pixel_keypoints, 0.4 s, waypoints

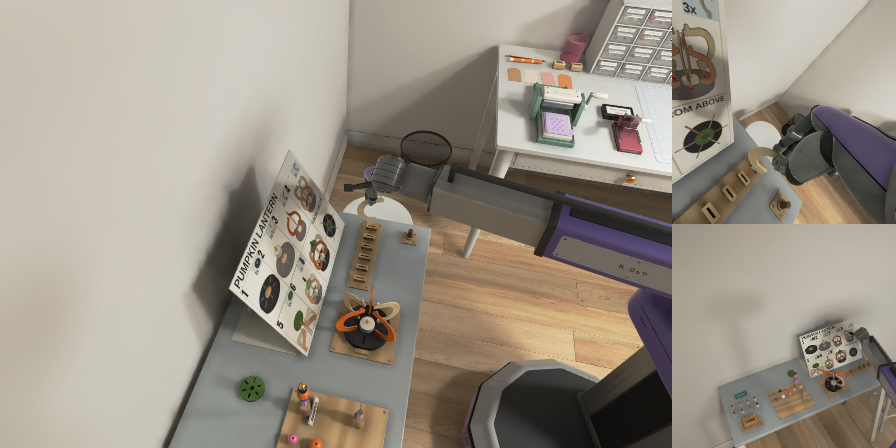R 91 -66 1213, 0 63 78, -6 -78 63, 0, tips 15 39 122, 23 54 121, 6 53 122, -8 29 64, -17 31 57. Base. Camera 1070, 1 -63 -78

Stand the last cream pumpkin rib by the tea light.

R534420414532477421529469421t500507497i500498499m500497499r500500499l501500502 B500500500
